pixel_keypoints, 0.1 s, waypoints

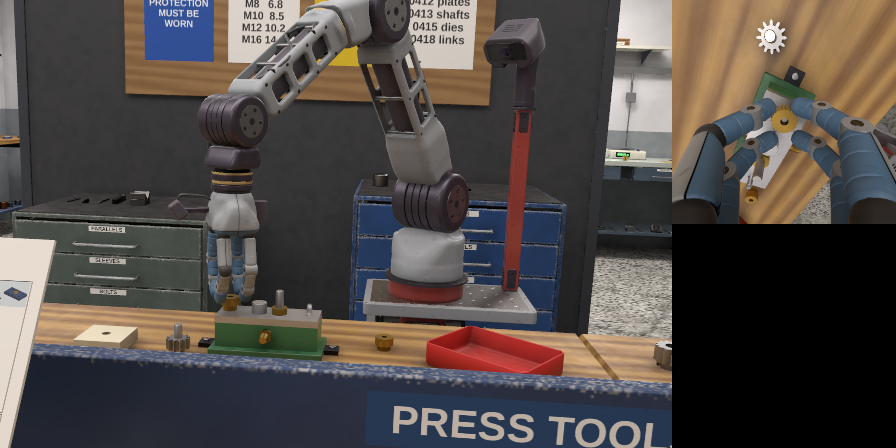R -158 99 1026, -4 99 17, -36 -17 92, 13, tips 18 -15 147, 18 14 146, -18 15 147, -18 -14 147. Camera 363, 3 -99 -17

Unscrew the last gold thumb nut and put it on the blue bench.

R396483501388605499401597503t500499500i500500500m500501500r500499501
